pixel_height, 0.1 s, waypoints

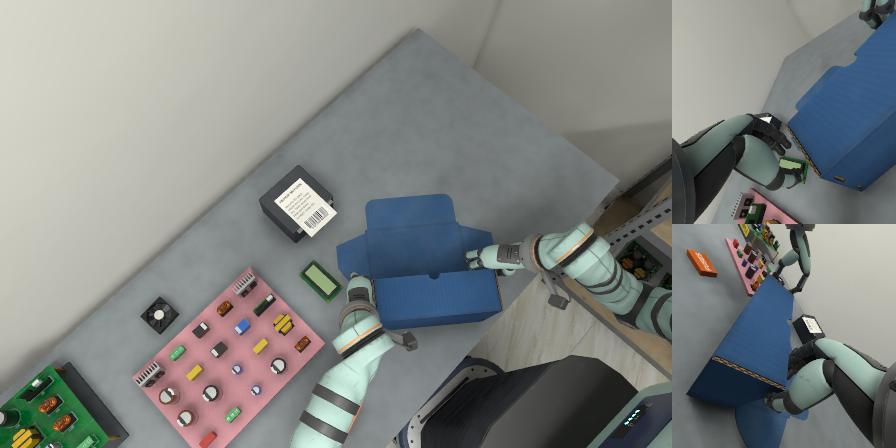R 281 960 248, 0 100 1, -97 0 25, 30, tips 13 18 105, 18 60 106, 3 61 105. L 42 955 189, 1 100 1, 9 1 -100, 30, tips 13 -18 105, 18 -60 105, 4 -60 105. Base. Camera 1096, 0 94 33, 100 0 0

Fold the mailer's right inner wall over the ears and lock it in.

R485269136500500500499t500501500 L360299140500501500499t500500500i500500500m500500500 B500504498
